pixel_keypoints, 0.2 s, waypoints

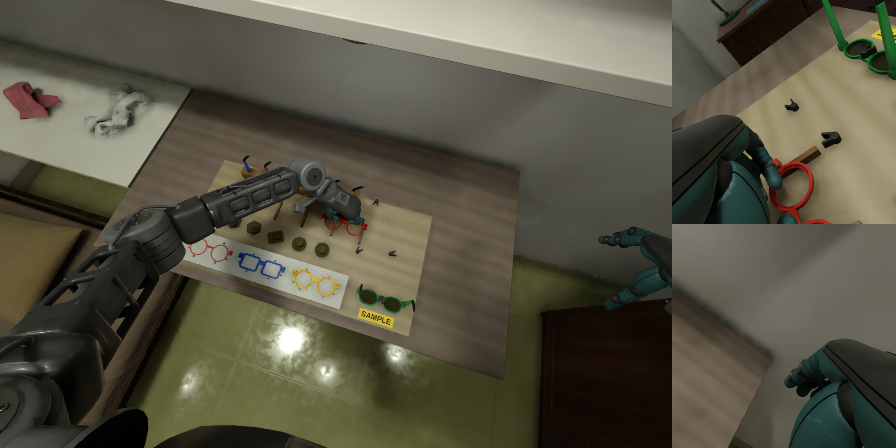R 477 81 483, 0 36 93, 30 -89 35, 96, tips 15 -12 123, 21 106 124, 4 106 125, -13 107 122. L 26 -10 833, 0 37 93, -96 -26 10, 14, tips 18 -26 106, 18 -67 107, 7 -43 74, -10 -40 66. Base. Head 17 69. Camera 821, 0 -36 -93

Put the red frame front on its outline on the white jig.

R851542500t500500500 L509475530500497526514502526t500500500m500500499r500500500
